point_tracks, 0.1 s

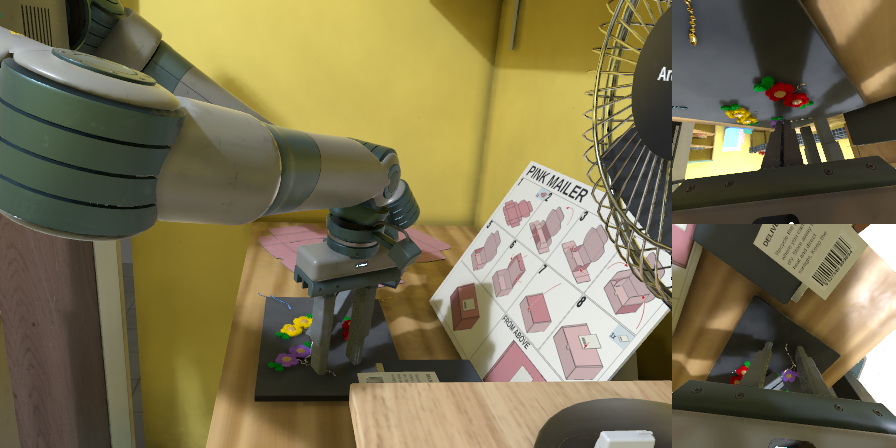R 1 178 717, -11 91 39, -86 11 -51, 43. L -25 158 776, -48 74 -48, 83 20 -52, 2. Base. Camera 416, 5 -95 -30
0: (346.9, 277.6, 0.670)
1: (355.6, 350.8, 0.733)
2: (315.1, 361.9, 0.701)
10: (355.5, 268.2, 0.834)
11: (323.6, 335.2, 0.771)
12: (311.2, 330.5, 0.782)
base: (0.000, 0.000, 0.000)

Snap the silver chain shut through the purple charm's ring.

0: (346.9, 277.5, 0.671)
1: (355.9, 350.7, 0.734)
2: (315.2, 361.7, 0.702)
10: (355.2, 269.3, 0.834)
11: (323.0, 336.4, 0.771)
12: (311.4, 332.0, 0.782)
